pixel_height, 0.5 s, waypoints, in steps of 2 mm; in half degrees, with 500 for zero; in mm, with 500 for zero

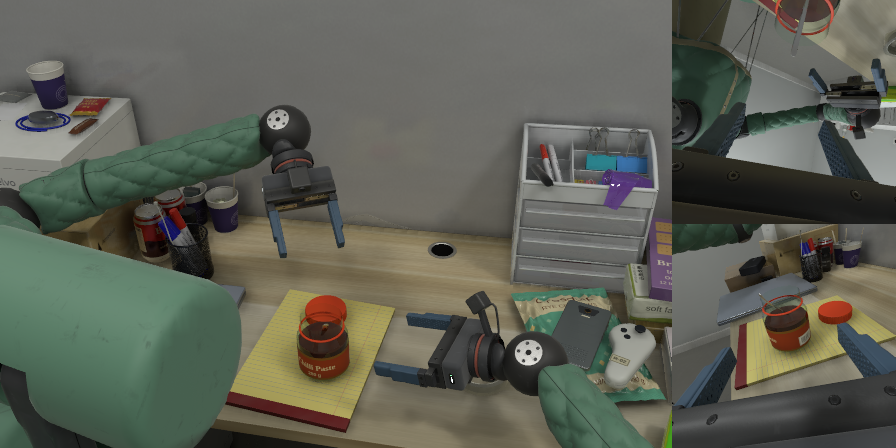R 63 756 814, -86 21 46, 47 0 88, 110. L -67 628 906, 20 53 -82, 97 0 24, 80. Camera 1616, -2 55 84, 100 5 0

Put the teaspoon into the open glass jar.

R398342430 L310242495500500500500
